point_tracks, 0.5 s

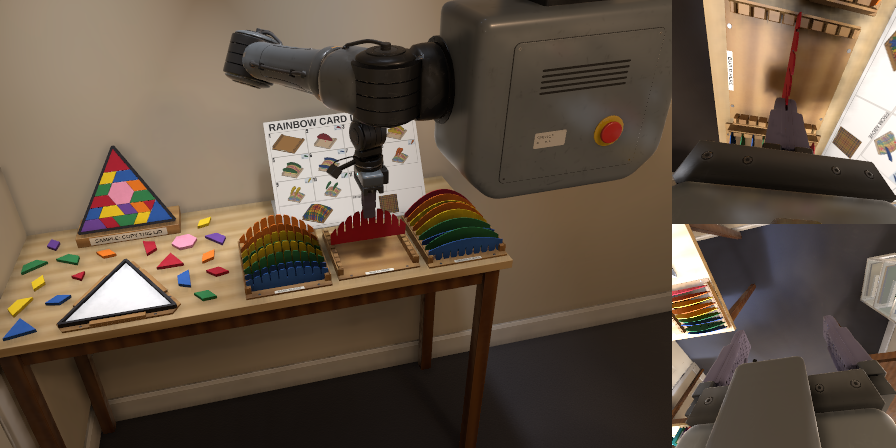R 647 -413 1424, 4 85 53, 97 -16 17, 94. L 80 -30 1421, 4 85 53, -21 -51 83, 1. Base. Camera 840, -4 -85 -53
0: (608.7, 3.5, 1.360)
1: (577.7, 57.2, 1.414)
2: (619.2, 52.3, 1.433)
10: (367.2, 166.8, 1.357)
11: (366.6, 208.7, 1.430)
12: (368.9, 212.9, 1.412)
base: (0.000, 0.000, 0.000)

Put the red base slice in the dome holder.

0: (608.6, 3.6, 1.361)
1: (577.5, 57.2, 1.414)
2: (619.0, 52.3, 1.434)
10: (367.0, 171.2, 1.364)
11: (366.6, 212.8, 1.436)
12: (368.7, 216.8, 1.419)
